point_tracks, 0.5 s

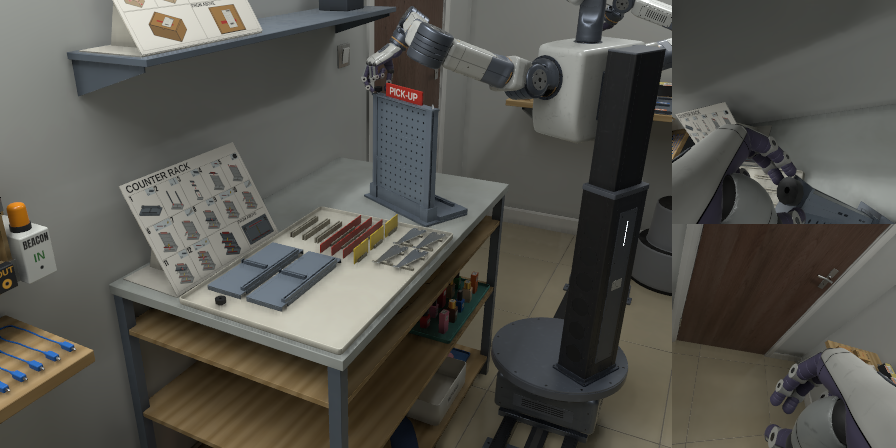R 927 -625 2372, -2 92 40, -50 -35 79, 17, tips 15 31 125, 24 63 125, 6 63 126, -10 40 66, -22 39 59. L 134 -430 2025, 2 92 40, 100 -6 8, 30, tips 15 -24 124, 24 -69 126, 6 -69 125, -10 -41 63, -21 -39 59. Base. Camera 791, -2 -92 -40
0: (592.9, 19.1, 2.324)
1: (591.1, 53.9, 2.357)
2: (582.9, 52.4, 2.386)
3: (0.015, 0.031, 0.125)
4: (0.024, 0.063, 0.125)
5: (0.006, 0.063, 0.126)
6: (-0.010, 0.040, 0.066)
7: (-0.022, 0.039, 0.059)
10: (377.8, 47.1, 1.978)
11: (385.6, 85.9, 2.027)
12: (369.8, 86.6, 2.023)
13: (0.015, -0.024, 0.124)
14: (0.024, -0.069, 0.126)
15: (0.006, -0.069, 0.125)
16: (-0.010, -0.041, 0.063)
17: (-0.021, -0.039, 0.059)
base: (0.000, 0.000, 0.000)

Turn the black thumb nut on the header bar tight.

0: (592.9, 19.1, 2.324)
1: (591.1, 53.9, 2.357)
2: (583.0, 52.4, 2.386)
3: (0.015, 0.030, 0.124)
4: (0.024, 0.062, 0.125)
6: (-0.010, 0.040, 0.065)
7: (-0.021, 0.039, 0.059)
10: (378.0, 46.9, 1.979)
11: (383.4, 84.9, 2.041)
12: (371.9, 87.2, 2.012)
14: (0.024, -0.068, 0.126)
16: (-0.010, -0.040, 0.066)
